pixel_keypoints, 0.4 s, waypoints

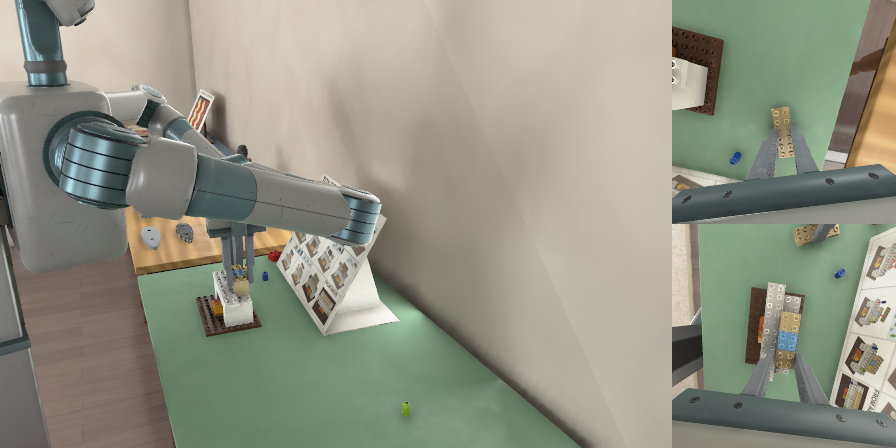R -226 129 1340, 1 94 34, 94 -12 32, 37. L -285 121 1611, 0 94 33, -68 -24 69, 24. Base. Camera 675, 0 -94 -34

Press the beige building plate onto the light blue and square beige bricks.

R402492486394567486418561487 L396482488397541483400544493 B500500500
